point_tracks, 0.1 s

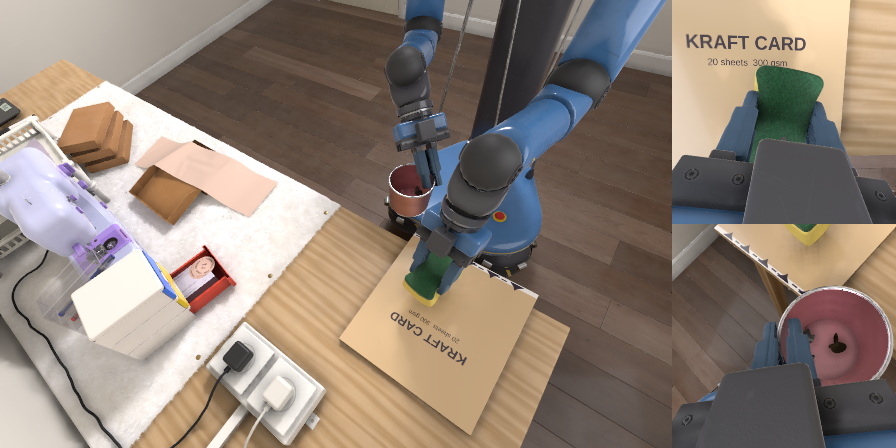R 191 -86 689, 26 96 13, -96 26 -2, 11. L 164 88 597, -18 76 62, -68 -55 48, 48. Camera 1382, -14 -55 -82
0: (416.6, 120.3, 0.674)
1: (437.7, 178.1, 0.690)
2: (423.0, 182.1, 0.689)
10: (457.8, 220.7, 0.522)
11: (414.5, 262.2, 0.613)
12: (446.5, 286.7, 0.580)

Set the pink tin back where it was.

0: (400.3, 130.2, 0.658)
1: (416.3, 191.0, 0.673)
2: (406.2, 193.1, 0.674)
10: (457.6, 221.2, 0.523)
11: (414.8, 262.9, 0.613)
12: (445.8, 286.6, 0.581)
